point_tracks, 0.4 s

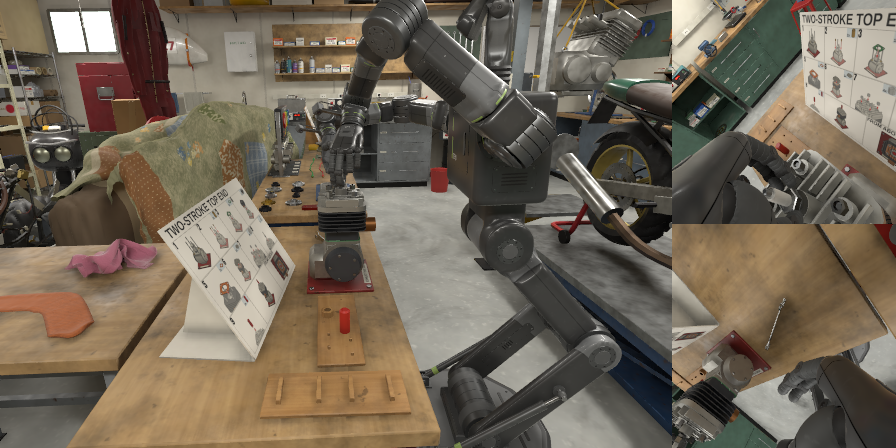R -8 -215 1344, 24 31 -92, 0 95 32, 66, tips 15 6 124, 24 87 125, 6 88 126, -10 40 66, -21 39 59. L 12 -110 1019, 1 94 33, 28 -32 90, 23, tips 15 -29 124, 23 -65 125, 7 -67 124, -10 -40 65, -21 -39 59. Base. Camera 499, -2 -94 -33
0: (324.8, 152.8, 1.454)
1: (332.5, 145.3, 1.330)
2: (332.5, 171.2, 1.357)
3: (0.015, 0.006, 0.124)
4: (0.024, 0.087, 0.125)
5: (0.006, 0.088, 0.126)
6: (-0.010, 0.040, 0.066)
7: (-0.021, 0.039, 0.059)
10: (339.3, 131.0, 0.980)
11: (342.0, 177.6, 1.038)
12: (337.5, 181.3, 1.000)
13: (0.015, -0.029, 0.124)
14: (0.023, -0.065, 0.125)
15: (0.007, -0.067, 0.124)
16: (-0.010, -0.040, 0.065)
17: (-0.021, -0.039, 0.059)
base: (0.000, 0.000, 0.000)

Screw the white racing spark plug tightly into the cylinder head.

0: (324.6, 152.9, 1.453)
1: (332.3, 145.3, 1.329)
2: (332.3, 171.2, 1.357)
3: (0.014, 0.006, 0.125)
5: (0.006, 0.088, 0.125)
6: (-0.010, 0.040, 0.065)
10: (339.0, 131.7, 0.980)
11: (340.2, 178.2, 1.039)
12: (339.4, 182.1, 0.999)
13: (0.015, -0.026, 0.125)
14: (0.024, -0.066, 0.125)
15: (0.006, -0.061, 0.125)
16: (-0.010, -0.040, 0.066)
17: (-0.021, -0.039, 0.060)
